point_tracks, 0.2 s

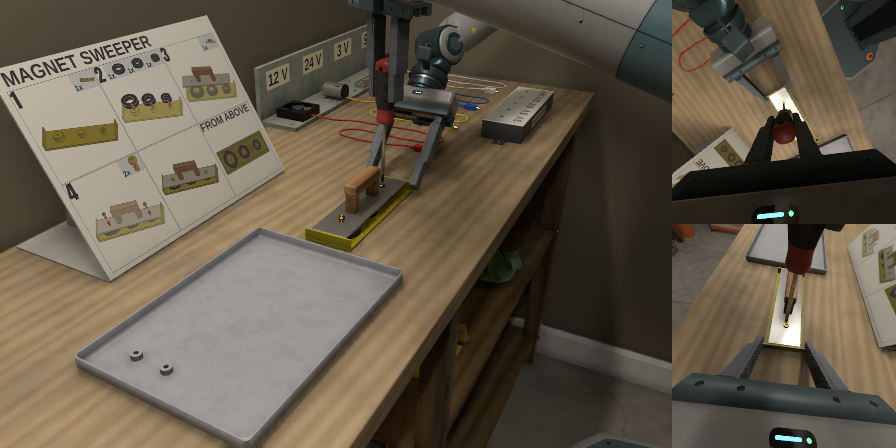R 98 -82 1096, -34 92 -20, -87 -23 43, 75. L 77 -206 983, 1 88 47, 63 36 -69, 32. Camera 473, 0 -88 -48
0: (414.0, 114.1, 1.121)
1: (417.3, 181.1, 1.076)
2: (367.1, 170.1, 1.117)
10: (387.4, 9.0, 0.927)
11: (396.7, 93.5, 0.966)
12: (373.6, 86.1, 1.001)

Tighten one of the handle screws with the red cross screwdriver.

0: (414.0, 114.0, 1.121)
1: (414.7, 180.4, 1.078)
2: (369.7, 170.6, 1.115)
10: (387.3, 8.2, 0.927)
11: (391.7, 89.2, 0.982)
12: (378.4, 88.5, 0.986)
